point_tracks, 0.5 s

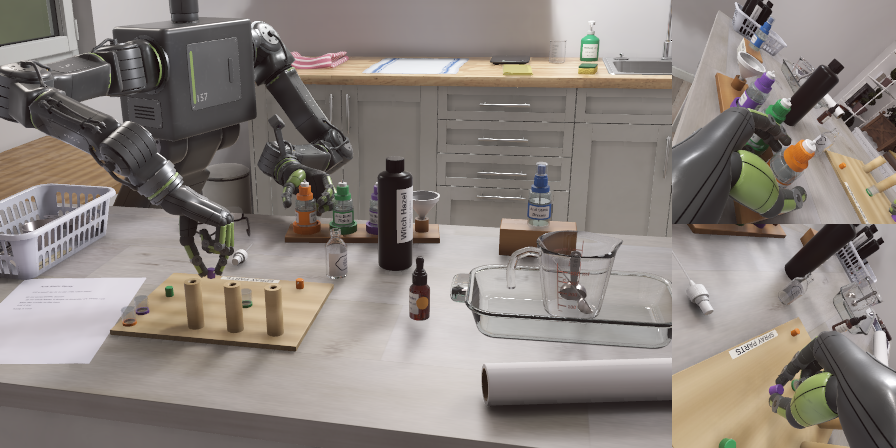R -195 68 1232, 6 98 19, 97 -10 21, 2, tips 15 34 124, 16 58 125, 6 44 69, -10 41 61, -21 40 55. L -59 -40 1499, -16 55 -82, -98 -3 18, 50, tips 15 -14 124, 23 -80 125, 6 -80 126, -10 -40 66, -21 -39 59. Base. Camera 512, -3 -95 -32
0: (203.2, 190.9, 1.210)
1: (203.1, 267.5, 1.230)
2: (217.2, 265.9, 1.234)
3: (0.015, 0.034, 0.124)
4: (0.016, 0.058, 0.125)
5: (0.006, 0.044, 0.069)
6: (-0.010, 0.041, 0.061)
7: (-0.021, 0.040, 0.055)
10: (315.8, 170.8, 1.598)
11: (286.1, 201.4, 1.505)
12: (322.3, 202.4, 1.493)
13: (0.015, -0.014, 0.124)
14: (0.023, -0.080, 0.125)
15: (0.006, -0.080, 0.126)
16: (-0.010, -0.040, 0.066)
17: (-0.021, -0.039, 0.059)
base: (0.000, 0.000, 0.000)

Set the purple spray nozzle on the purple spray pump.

0: (242.6, 168.3, 1.253)
1: (242.3, 242.6, 1.273)
2: (254.9, 241.2, 1.277)
3: (0.016, 0.038, 0.123)
4: (0.016, 0.055, 0.125)
6: (-0.010, 0.040, 0.061)
10: (322.7, 164.6, 1.640)
11: (294.2, 194.5, 1.549)
12: (329.1, 195.1, 1.536)
15: (0.006, -0.079, 0.125)
16: (-0.010, -0.040, 0.065)
17: (-0.021, -0.040, 0.059)
